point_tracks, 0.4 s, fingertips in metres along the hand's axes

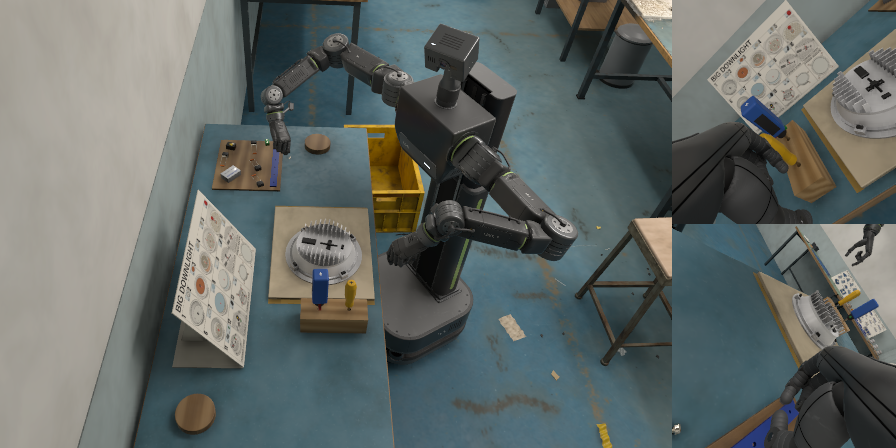R -195 -256 2055, -16 76 62, 49 61 -63, 2, tips 15 29 90, 16 50 91, 6 36 62, -8 34 54, -18 33 49. L 175 100 1537, -5 67 74, 99 -5 11, 25, tips 13 -13 105, 13 -65 105, 5 -36 63, -8 -34 55, -18 -33 50. Base. Camera 1410, 5 -68 -74
0: (284.3, 122.7, 1.980)
1: (279.7, 150.2, 2.062)
2: (282.2, 153.4, 2.049)
3 thumb: (0.015, 0.029, 0.090)
4 index: (0.016, 0.050, 0.091)
5 middle: (0.006, 0.036, 0.062)
6 ring: (-0.008, 0.034, 0.054)
7 little: (-0.018, 0.033, 0.049)
10: (406.0, 230.6, 1.448)
11: (408.1, 259.7, 1.539)
12: (391.7, 260.7, 1.534)
13 thumb: (0.013, -0.013, 0.105)
14 index: (0.013, -0.065, 0.105)
15 middle: (0.005, -0.036, 0.063)
16 ring: (-0.008, -0.034, 0.055)
17 little: (-0.018, -0.033, 0.050)
base: (0.000, 0.000, 0.000)

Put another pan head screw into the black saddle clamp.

0: (286.3, 123.8, 1.991)
1: (282.0, 149.7, 2.079)
2: (282.7, 154.2, 2.059)
3 thumb: (0.015, 0.025, 0.090)
4 index: (0.015, 0.054, 0.091)
6 ring: (-0.008, 0.034, 0.056)
7 little: (-0.018, 0.033, 0.050)
10: (406.1, 230.6, 1.448)
11: (408.2, 259.8, 1.539)
12: (391.6, 260.7, 1.534)
15 middle: (0.005, -0.036, 0.062)
16 ring: (-0.009, -0.034, 0.055)
17 little: (-0.017, -0.033, 0.050)
